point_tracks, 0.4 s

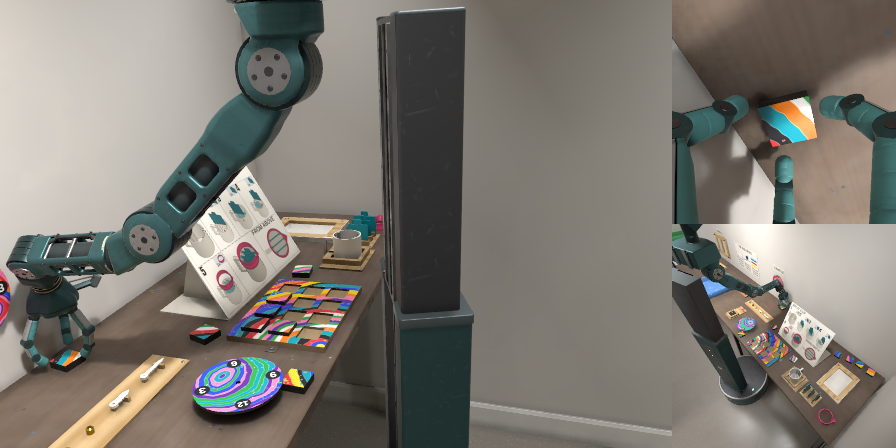R -557 257 1099, 6 94 32, 34 29 -90, 70, tips 0 -43 153, 37 22 152, -38 22 153. Base. Camera 602, -6 -94 -33
0: (50.6, 295.7, 1.060)
1: (66.7, 337.7, 1.139)
2: (61.6, 359.4, 1.059)
3: (0.000, -0.043, 0.153)
4: (0.037, 0.022, 0.152)
5: (-0.038, 0.022, 0.153)
base: (0.000, 0.000, 0.000)

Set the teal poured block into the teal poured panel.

0: (52.1, 301.2, 1.064)
1: (67.5, 344.6, 1.136)
2: (63.5, 362.6, 1.070)
3: (0.000, -0.032, 0.152)
4: (0.028, 0.016, 0.152)
5: (-0.028, 0.016, 0.153)
